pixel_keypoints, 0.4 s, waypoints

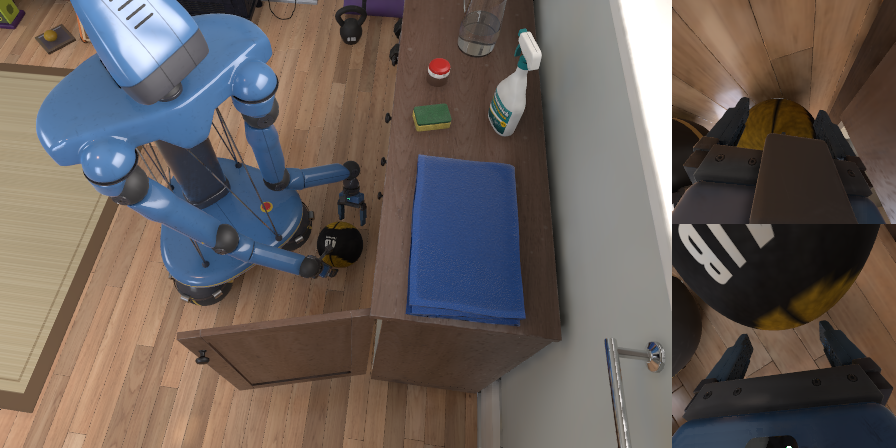R -47 169 1904, 24 7 97, 85 46 -25, 94. L 69 -19 1985, 5 88 48, 83 23 -50, 94. Camera 1836, -3 -47 -88

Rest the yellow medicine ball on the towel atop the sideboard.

R479561505477550505499571504 L516467506529510502508500508
